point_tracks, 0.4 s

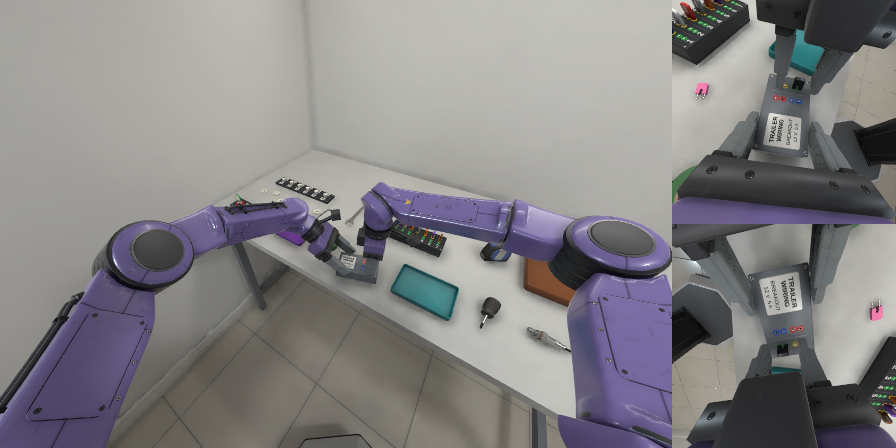R 101 112 632, 0 76 65, 25 -63 73, 40. L 34 107 664, 72 63 30, -25 63 -73, 69. Camera 556, 0 -76 -65
0: (375.8, 231.6, 0.553)
1: (369.2, 271.1, 0.610)
2: (372.0, 254.9, 0.654)
10: (316.5, 234.2, 0.628)
11: (343.2, 271.0, 0.631)
12: (349.6, 248.4, 0.697)

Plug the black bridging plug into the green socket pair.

0: (381.0, 219.8, 0.525)
1: (373.5, 262.3, 0.582)
2: (376.2, 246.0, 0.626)
10: (315.0, 229.3, 0.616)
11: (340.7, 270.6, 0.611)
12: (349.1, 241.7, 0.695)
